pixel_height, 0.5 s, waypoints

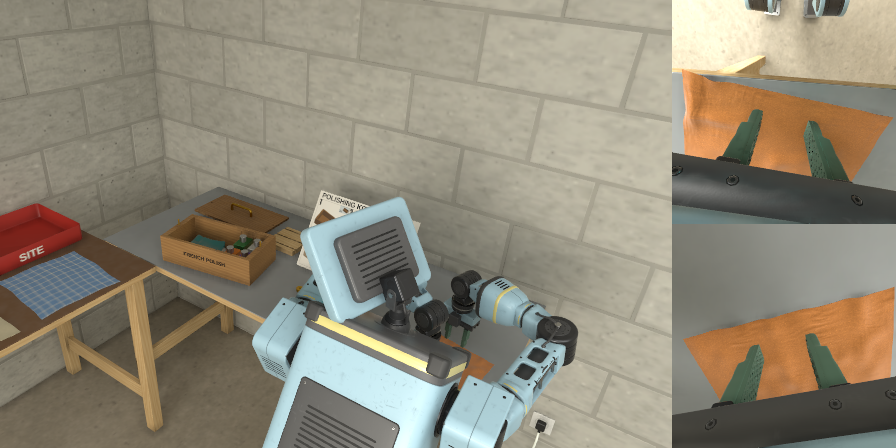R 437 1094 1301, 1 100 1, 73 0 -68, 47. L 307 1095 1145, 1 100 0, -75 1 67, 46. Base. Camera 1137, 3 48 88, 100 -6 0

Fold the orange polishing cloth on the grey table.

R454344014500501500500 L419379014500502500500 B500500500
